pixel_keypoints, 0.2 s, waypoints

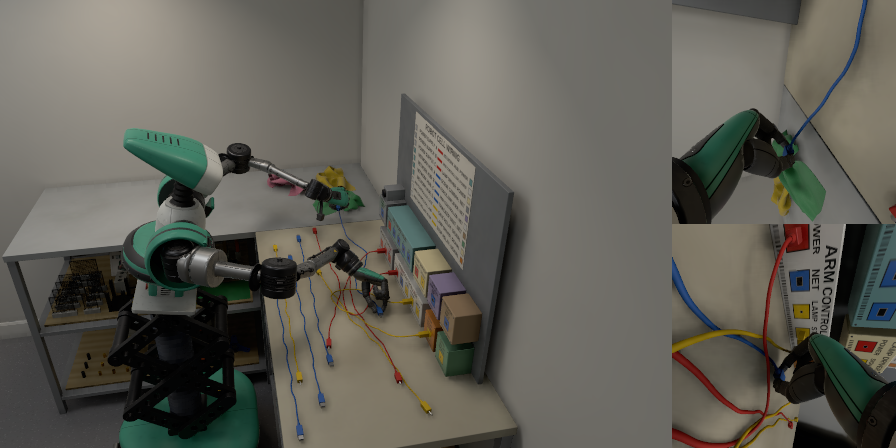R 135 265 1730, 15 95 -26, 98 -11 18, 3, tips 15 34 124, 16 60 125, 7 44 69, -10 40 60, -21 40 55. L 10 -66 2237, -6 28 96, -99 6 -8, 3, tips 15 -34 125, 15 -60 126, 7 -44 64, -10 -42 57, -22 -41 52. Base. Camera 1091, -1 -88 -48

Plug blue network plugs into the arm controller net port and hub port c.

R530555501537610503541608503t501506498i501494498m500500498r500500499l500501499 L501452490500467491502467490t501492497i501509498m500500500r500500500l500500500 B500500500
